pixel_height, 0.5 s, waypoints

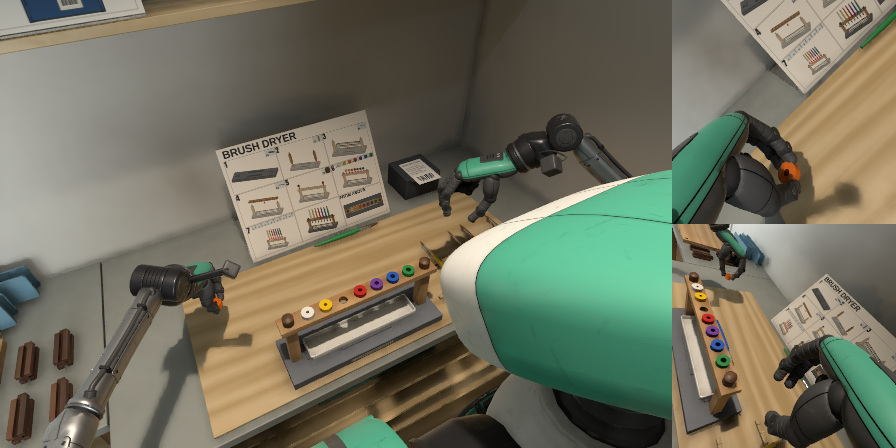R 220 513 599, -22 97 -11, -92 -17 34, 33, tips 15 23 124, 24 71 125, 6 71 125, -10 40 66, -21 39 60. L -276 642 498, 8 100 2, 19 1 -98, 16, tips 15 -31 124, 24 -61 126, 6 -63 125, -10 -40 61, -21 -39 55. Base. Camera 763, -3 66 75, 100 5 0

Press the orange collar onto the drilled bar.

R460211250500500500499t500500500i500500500m500499500r500500500l500500500 L265289168503501484485t502486496i498508497m500507497r500499496l500499497 B500500500
